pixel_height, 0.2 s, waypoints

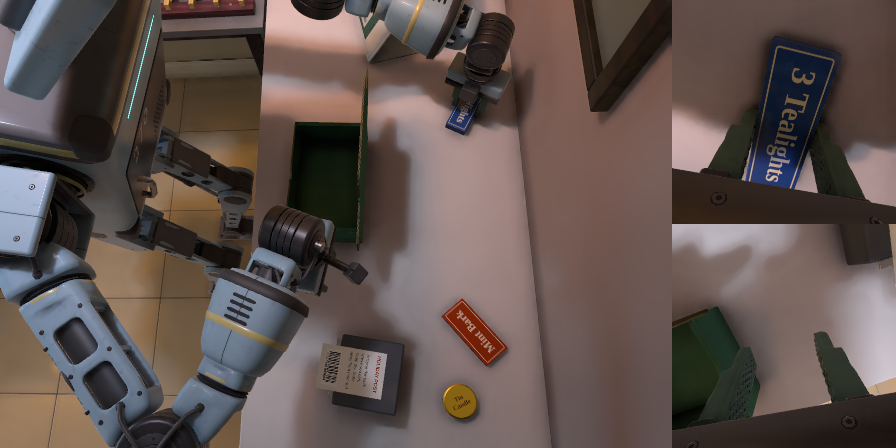R -95 867 195, 10 99 -1, -24 2 -97, 50. L 194 991 574, -3 100 -1, 87 2 -49, 44. Base. Camera 1005, -8 95 30, 100 9 0

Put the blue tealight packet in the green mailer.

L467104015500500500498 B500500500
